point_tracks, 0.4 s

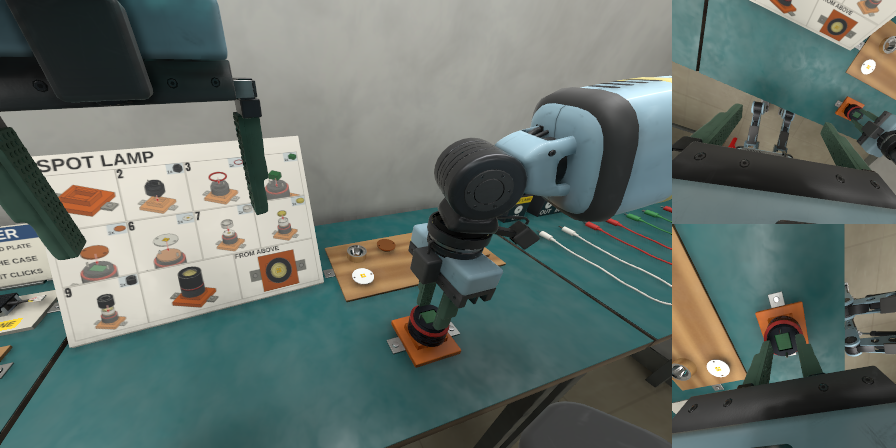R 145 128 372, 0 85 53, 28 51 -81, 33. L -118 -8 179, 0 85 53, 88 -25 40, 110. Base. Camera 378, 0 -85 -53
0: (452.3, 243.7, 0.308)
1: (422.0, 295.0, 0.393)
2: (443.1, 322.8, 0.350)
10: (83.0, -10.6, 0.116)
11: (262.0, 194.4, 0.205)
12: (52.3, 237.0, 0.154)
base: (0.000, 0.000, 0.000)

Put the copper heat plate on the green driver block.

0: (437.9, 208.1, 0.339)
1: (408.9, 258.3, 0.434)
2: (435.7, 290.4, 0.371)
10: (82.4, -11.1, 0.116)
11: (261.9, 194.4, 0.205)
12: (51.8, 237.1, 0.153)
